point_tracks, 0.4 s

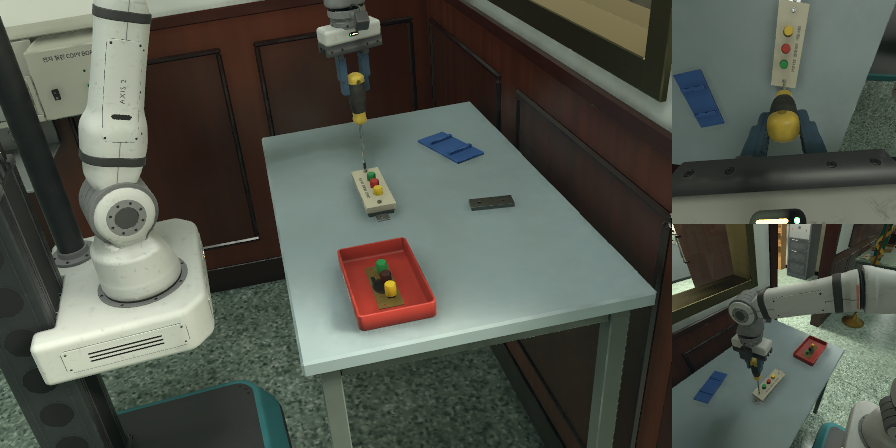R 37 -267 1300, 13 85 51, -92 29 -26, 31. Base. Camera 1414, -12 -85 -51
0: (346.8, 22.8, 1.238)
1: (366.1, 81.9, 1.307)
2: (342.0, 88.2, 1.293)
base: (0.000, 0.000, 0.000)

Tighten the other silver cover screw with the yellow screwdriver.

0: (346.4, 26.3, 1.240)
1: (360.8, 84.6, 1.314)
2: (346.2, 91.8, 1.291)
